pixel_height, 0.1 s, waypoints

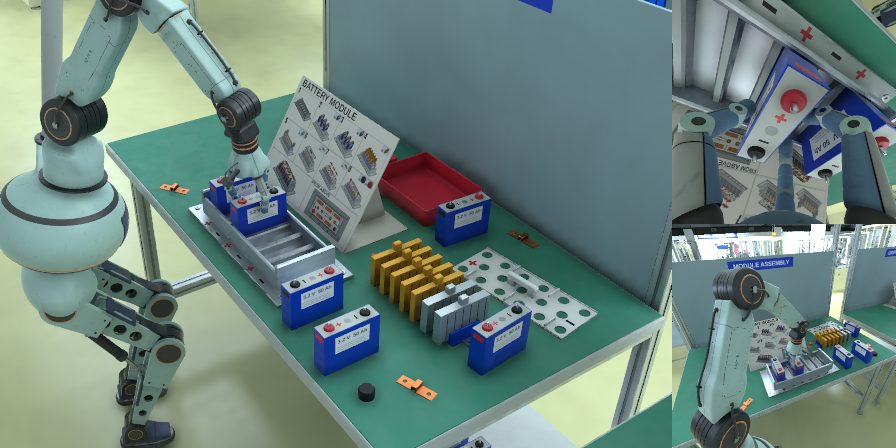R -190 1046 1658, 8 99 12, -54 -6 84, 52, tips 0 -44 146, 23 17 144, -24 16 144. Base. Camera 1153, 0 56 83, 100 0 0

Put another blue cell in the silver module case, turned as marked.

R254196110500499499509t500502500i511503502m490503502
